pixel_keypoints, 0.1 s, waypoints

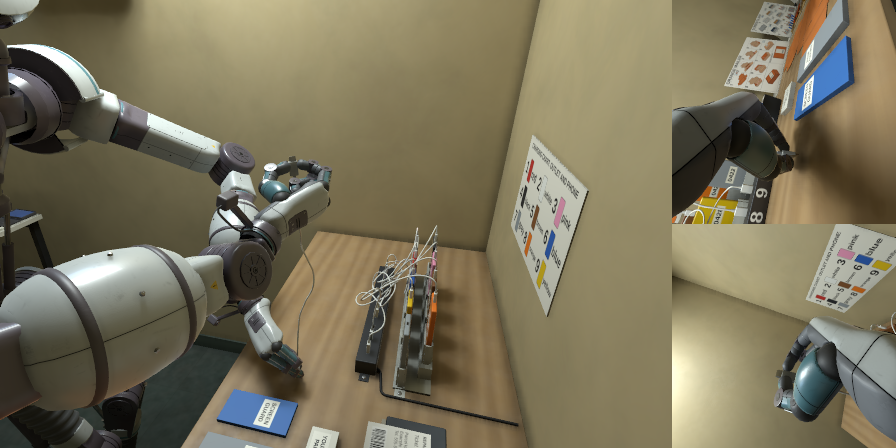R -79 -109 708, -22 -68 70, 97 -8 23, 2, tips 24 42 133, 27 74 136, 9 55 80. L -91 331 890, 62 71 33, -30 -17 94, 0, tips 21 -44 153, 24 -71 155, 9 -55 92. Base. Camera 718, 2 -90 -44

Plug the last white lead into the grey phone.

R466473499451410500460410498t500503499i501497499m500500500 L425665500t500497500i501504500m500500500 B500500500
